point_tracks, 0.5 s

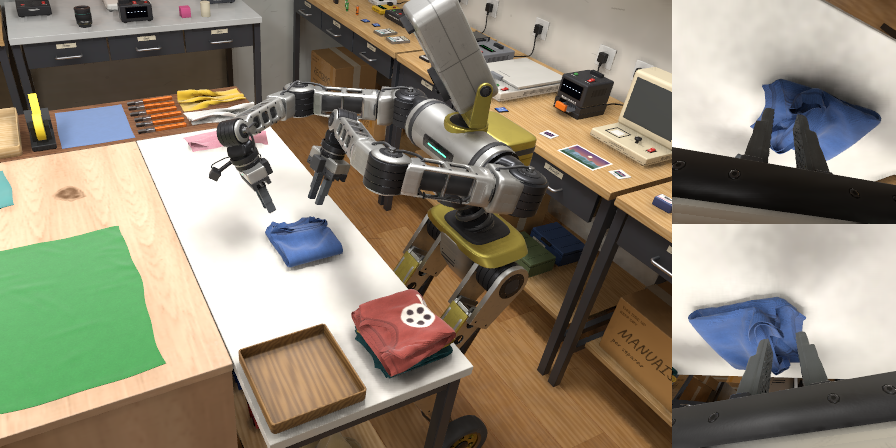R -171 -48 1465, 34 80 49, -41 -35 84, 27. L -51 -70 1505, -33 86 38, 58 51 -64, 23. Base. Camera 1767, 5 -81 -58
0: (247.7, 163.6, 1.406)
1: (270.3, 207.1, 1.445)
2: (264.5, 201.2, 1.485)
10: (330.5, 154.1, 1.460)
11: (319.9, 200.1, 1.492)
12: (310.8, 192.3, 1.519)
base: (0.000, 0.000, 0.000)

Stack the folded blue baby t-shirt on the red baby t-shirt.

0: (246.5, 164.4, 1.401)
1: (271.0, 207.5, 1.439)
2: (264.3, 201.2, 1.482)
10: (331.5, 154.0, 1.457)
11: (323.7, 200.8, 1.491)
12: (308.0, 191.7, 1.511)
